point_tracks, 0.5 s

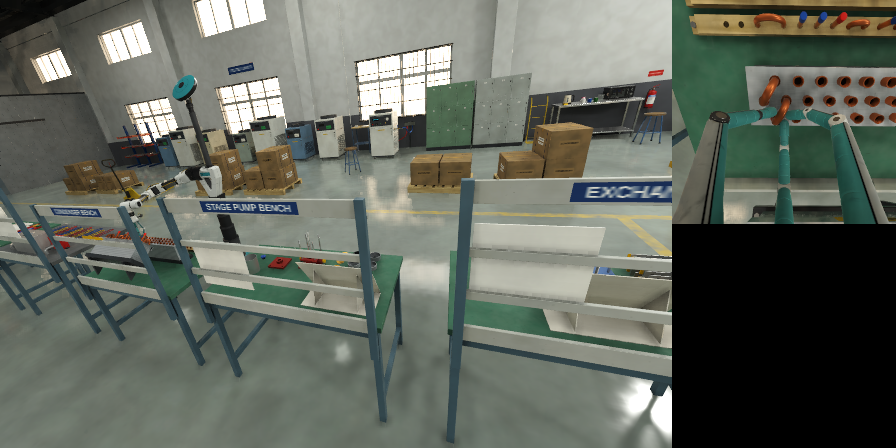R -1726 114 2476, 13 90 41, 63 24 -74, 12, tips 0 -19 200, 8 6 199, -8 5 199. Base. Camera 1079, -13 -90 -41
0: (134.1, 223.6, 2.428)
1: (139.6, 235.4, 2.488)
2: (140.0, 236.4, 2.464)
3: (0.000, -0.019, 0.200)
4: (0.008, 0.006, 0.199)
5: (-0.008, 0.005, 0.199)
base: (0.000, 0.000, 0.000)

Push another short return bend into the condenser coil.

0: (134.1, 223.6, 2.428)
1: (139.5, 235.2, 2.493)
2: (140.1, 236.6, 2.460)
3: (0.000, -0.020, 0.200)
4: (0.016, 0.009, 0.200)
5: (-0.016, 0.010, 0.200)
